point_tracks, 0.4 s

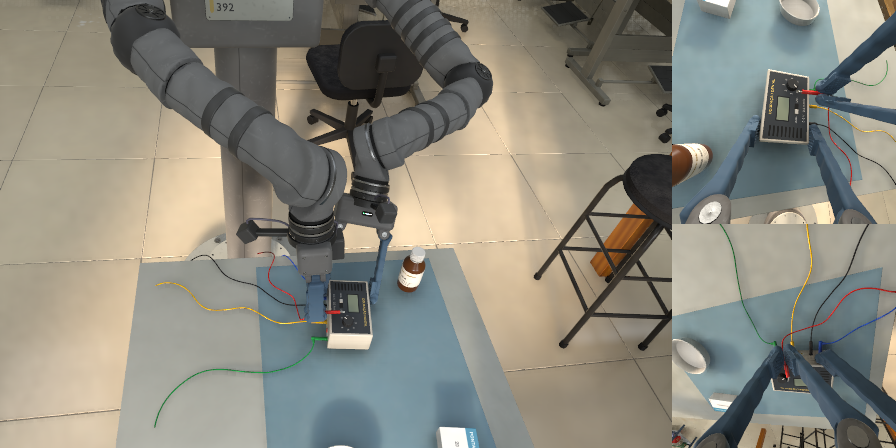R -33 139 813, 1 81 59, -12 -58 80, 0. L 20 113 879, -20 96 18, -97 -18 -14, 71. Camera 743, 11 -69 -72
0: (311.8, 251.8, 0.743)
1: (314.8, 314.7, 0.805)
2: (313.7, 305.6, 0.821)
10: (361.6, 221.5, 0.858)
11: (321.0, 284.2, 0.873)
12: (372.4, 292.7, 0.886)

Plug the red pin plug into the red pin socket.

0: (285.2, 258.3, 0.747)
1: (288.9, 321.4, 0.807)
2: (288.9, 312.3, 0.824)
10: (361.6, 221.5, 0.857)
11: (323.8, 284.7, 0.873)
12: (369.6, 292.3, 0.885)
